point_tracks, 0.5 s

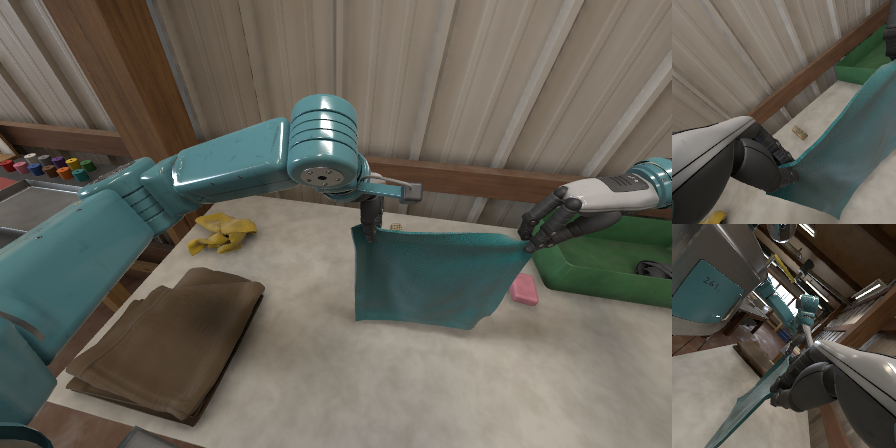R 292 29 388, -42 66 62, -90 -34 -25, 0, tips 13 39 125, 22 48 125, 5 44 124. L 62 11 441, 14 78 61, -30 62 -72, 0, tips 15 -37 125, 22 -49 125, 4 -49 126. Base. Head 18 42. Camera 580, 0 -74 -67
0: (618.8, 181.1, 0.314)
1: (535.2, 244.4, 0.391)
2: (525.7, 240.1, 0.386)
3: (0.013, 0.039, 0.125)
4: (0.022, 0.048, 0.125)
5: (0.005, 0.044, 0.124)
10: (366.4, 165.0, 0.368)
11: (370.0, 233.4, 0.434)
12: (372.4, 225.8, 0.449)
13: (0.015, -0.037, 0.125)
14: (0.022, -0.049, 0.125)
15: (0.004, -0.049, 0.126)
base: (0.000, 0.000, 0.000)
head: (0.314, 0.734)

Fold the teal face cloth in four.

0: (604.2, 216.2, 0.328)
1: (526.3, 270.8, 0.404)
2: (516.9, 266.9, 0.399)
3: (0.016, 0.054, 0.120)
4: (0.020, 0.041, 0.122)
5: (0.005, 0.043, 0.123)
10: (365.1, 195.5, 0.381)
11: (366.9, 257.0, 0.449)
12: (369.4, 248.7, 0.463)
13: (0.016, -0.051, 0.120)
14: (0.021, -0.041, 0.122)
15: (0.004, -0.044, 0.123)
head: (0.312, 0.734)
